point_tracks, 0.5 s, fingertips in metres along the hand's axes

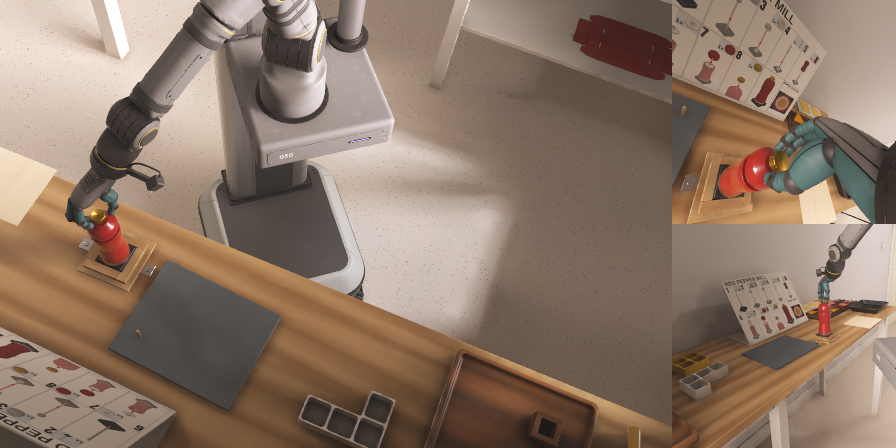R -408 -14 1210, -7 46 89, -85 44 -30, 29, tips 13 19 104, 20 60 106, 5 60 105. Base. Camera 1265, 8 -46 -88
0: (80.9, 179.4, 1.103)
1: (111.5, 208.8, 1.217)
2: (84.6, 221.3, 1.202)
3 thumb: (0.013, 0.019, 0.104)
4 index: (0.020, 0.060, 0.106)
5 middle: (0.005, 0.060, 0.105)
base: (0.000, 0.000, 0.000)

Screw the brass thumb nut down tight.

0: (79.9, 178.1, 1.101)
1: (102.0, 202.2, 1.219)
2: (91.1, 226.5, 1.196)
3 thumb: (0.012, 0.019, 0.104)
